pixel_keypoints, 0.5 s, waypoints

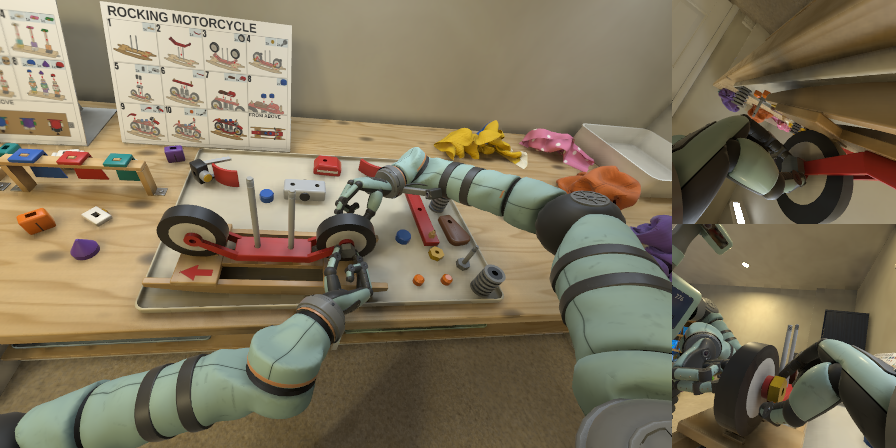R 21 -1 492, -46 88 -14, -69 -46 -56, 21, tips 13 16 105, 13 62 105, 5 36 62. L 19 49 452, -2 -79 61, -88 -28 -38, 9, tips 14 -23 104, 13 -52 105, 5 -38 52. Base. Head -25 31. Camera 453, 13 -67 -73

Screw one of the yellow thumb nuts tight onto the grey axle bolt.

R539411501513500490506493513t500513498i501487498m500500500 L515656504506541507517545499t505468486i505528486m500500500 E501500
